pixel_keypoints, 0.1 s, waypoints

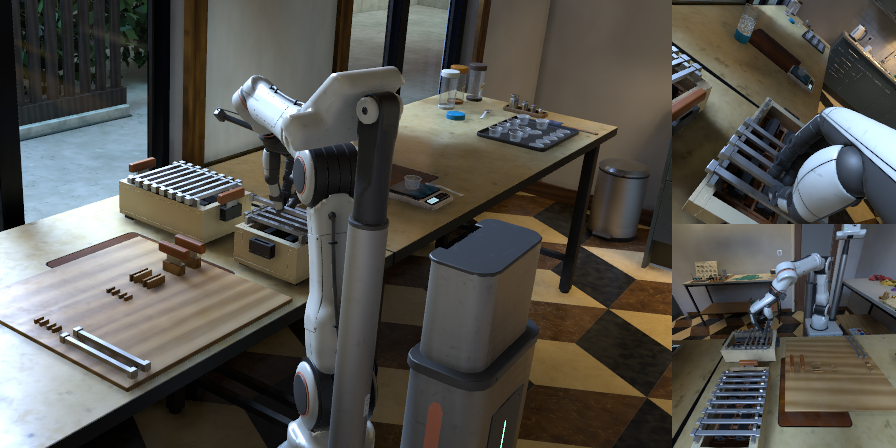R -117 -48 1966, -7 93 36, 57 -26 78, 5, tips 21 51 176, 33 77 178, 9 77 178, -14 61 79, -31 59 72. Base. Camera 867, 8 -92 -38

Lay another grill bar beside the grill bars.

R475377539470451541474448538t501517495i498492497m499492496r500500500l501500500
